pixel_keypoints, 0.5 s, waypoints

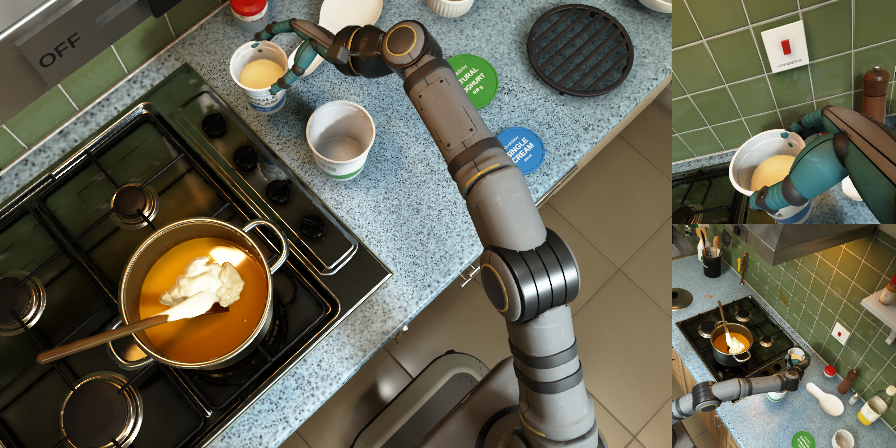R -96 -222 948, -79 46 40, -34 -88 34, 65, tips 12 2 105, 18 80 106, 3 79 105. Camera 1018, 0 -31 -95

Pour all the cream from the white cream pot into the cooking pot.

R464209374414342387383277372t502517500i500488501m500494500
